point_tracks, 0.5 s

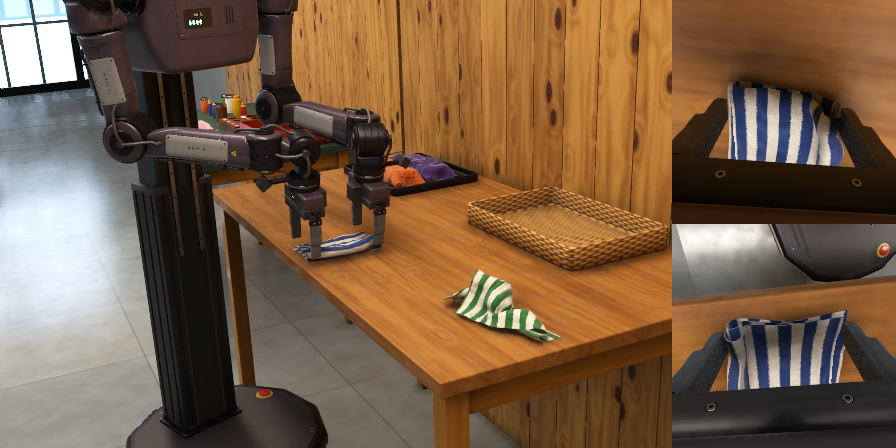R -64 38 1719, 2 92 39, -41 -35 84, 100. L 69 11 1768, 0 90 43, 41 40 -82, 95. Base. Camera 588, -6 -95 -30
0: (302.7, 187.8, 1.672)
1: (315.8, 251.3, 1.668)
2: (294.5, 230.6, 1.770)
10: (367.7, 177.4, 1.716)
11: (378.5, 239.0, 1.720)
12: (355.3, 217.8, 1.815)
base: (0.000, 0.000, 0.000)

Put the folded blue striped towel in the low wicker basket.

0: (306.1, 191.2, 1.658)
1: (317.3, 253.5, 1.662)
2: (298.9, 235.5, 1.748)
10: (370.7, 181.4, 1.703)
11: (380.6, 242.2, 1.712)
12: (359.5, 223.0, 1.797)
